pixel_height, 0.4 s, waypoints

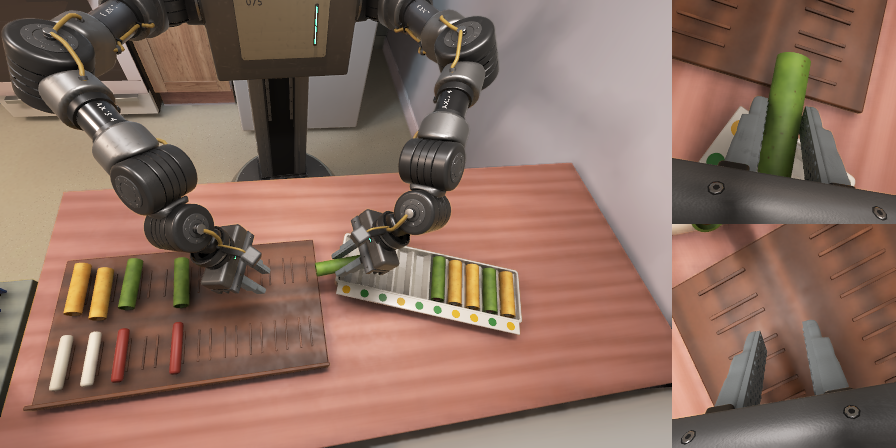R -82 643 229, 49 87 -6, -12 0 -99, 31. L 74 630 264, -56 82 -13, -22 0 97, 27. Base. Camera 725, 9 87 49, 99 -10 0

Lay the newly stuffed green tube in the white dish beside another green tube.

R197297081499557500500 L381262106500443500497 B500500500
